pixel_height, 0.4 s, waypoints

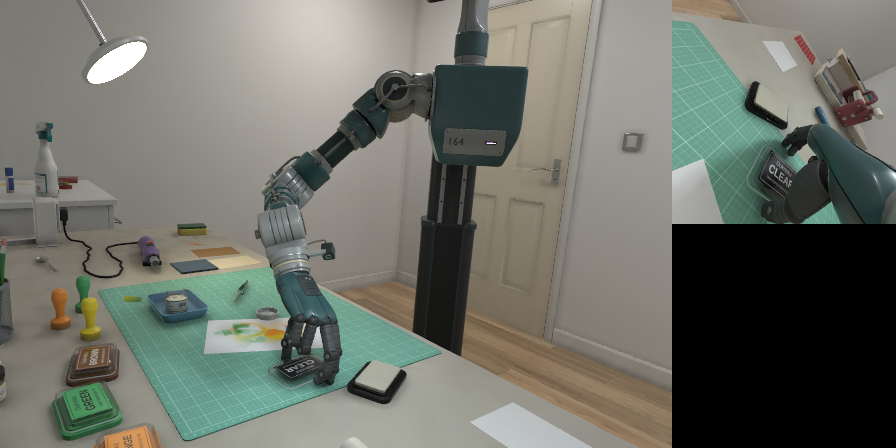R -31 344 650, -16 97 -16, 69 0 -72, 75, tips 15 3 125, 23 96 125, 7 90 126, -10 41 63, -22 39 57. Camera 361, 1 18 98, 100 -5 0

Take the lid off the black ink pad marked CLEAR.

R304352035500500500498t500501500i500496501m500500500r500499503l500500501
